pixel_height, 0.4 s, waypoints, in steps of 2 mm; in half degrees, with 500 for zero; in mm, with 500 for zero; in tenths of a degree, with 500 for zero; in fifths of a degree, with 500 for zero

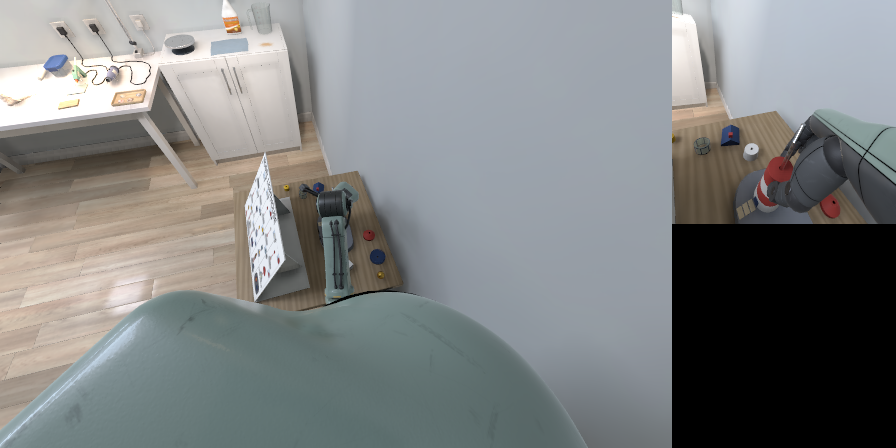R -8 714 528, -26 95 20, 60 0 80, 21, tips 20 28 149, 20 84 150, 8 54 76, -13 51 67. Base. Head 35 58. Camera 1609, 0 85 53, 100 0 0

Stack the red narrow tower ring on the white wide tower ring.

R333204448500500500507t501495500i500505500m500499501r500500500 B500500500 E500500
